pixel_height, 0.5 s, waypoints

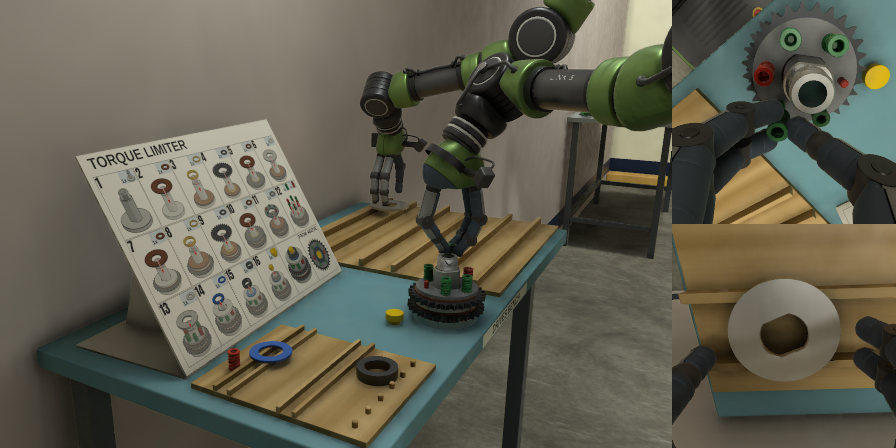R 123 336 1433, 0 100 0, -45 0 -89, 95, tips 0 -57 145, 12 56 147, -12 56 147. L 167 289 898, 0 100 0, -95 0 -31, 3, tips 0 10 145, 12 -9 146, -12 -11 146. Base. Camera 392, 0 28 96, 100 0 0

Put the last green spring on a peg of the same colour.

R389191056501499501500t500499500i500501500m500500500 L449254085500500500498t500493497i500506498m500507497 B500500500
